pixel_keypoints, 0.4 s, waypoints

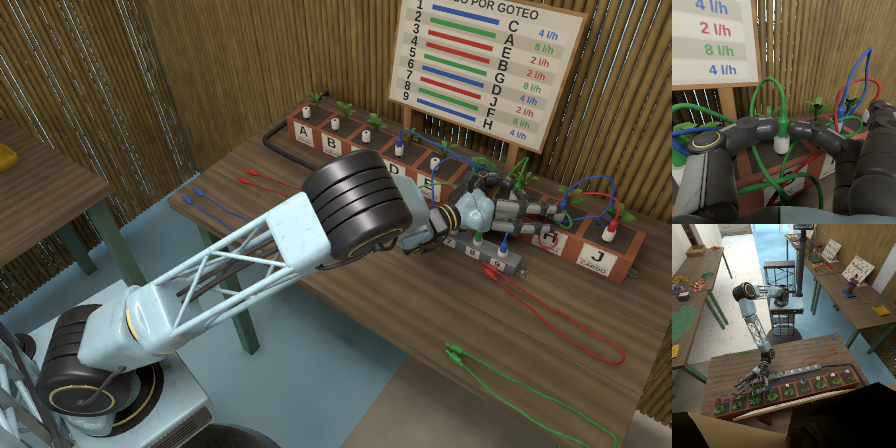R 416 -83 1178, 90 -36 26, 44 63 -64, 9, tips 0 -18 158, 30 113 166, 0 14 159, -30 113 166. Base. Camera 953, -6 -69 -72

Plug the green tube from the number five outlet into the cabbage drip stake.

R630473485665432490680448481t500491500i500511491m500508501r500520482 B500500500
